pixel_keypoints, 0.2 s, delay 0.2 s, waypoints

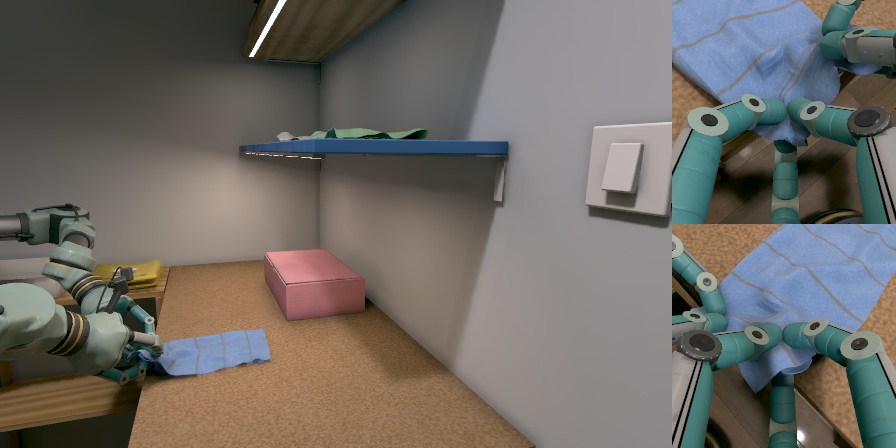R -321 227 725, 37 44 82, 64 52 -57, 2, tips 0 -10 144, 8 3 143, -8 3 143. L -364 236 785, 73 63 -26, 0 -38 -92, 2, tips 0 11 144, 7 -2 143, -8 -3 143. Base. Camera 385, 1 -99 -17

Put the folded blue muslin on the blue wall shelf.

R253668493309682496315699490t500516490i479490485m521489484 L269614503302679498310680506t500483490i480510486m521510485 B500500500
